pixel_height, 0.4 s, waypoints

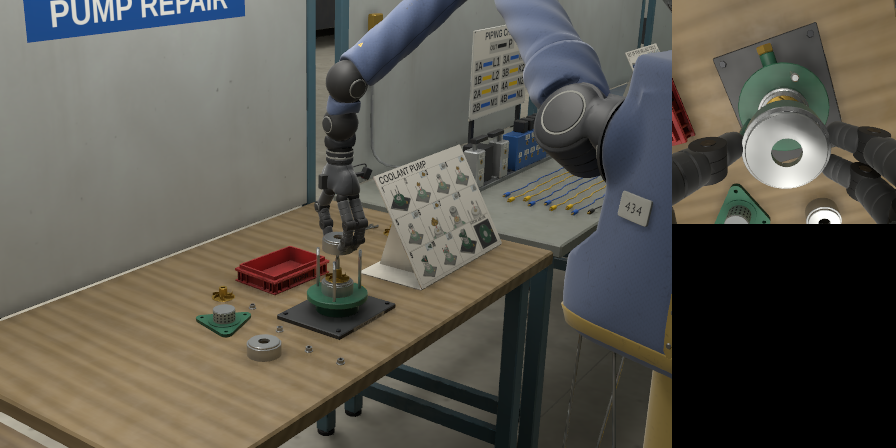R 9 698 1957, -1 100 0, 52 1 -85, 64, tips 0 -43 172, 15 44 175, -15 43 175. Base. Camera 883, 0 32 95, 100 -1 0

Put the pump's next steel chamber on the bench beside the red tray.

R319215193500501499485t500518495i500485497m500486498 B500500500
